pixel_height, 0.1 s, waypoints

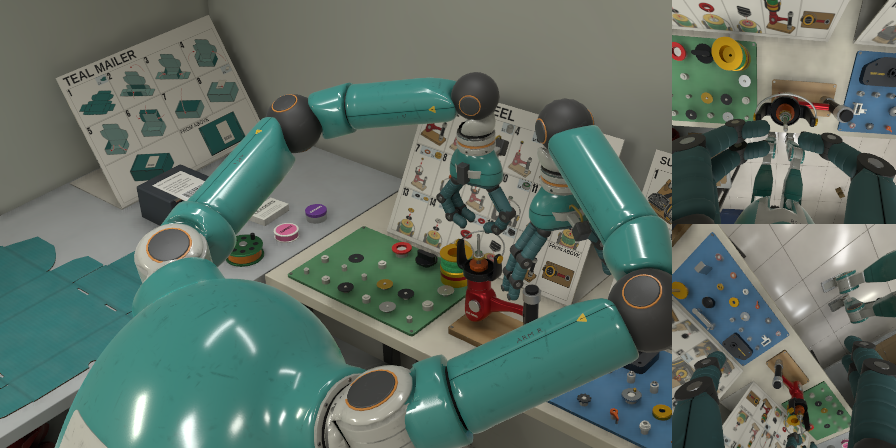R 246 899 1307, 0 100 1, -97 0 -24, 126, tips 0 -75 146, 12 74 147, -12 74 147. L 155 959 1544, 0 100 0, 74 0 -67, 27, tips 0 22 130, 12 -22 131, -12 -21 131. Base. Camera 1153, -4 52 85, 100 8 0

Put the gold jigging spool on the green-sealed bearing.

R559275254500501500500 L474219201500500500525t500513504i500483508m500484508 B500500500
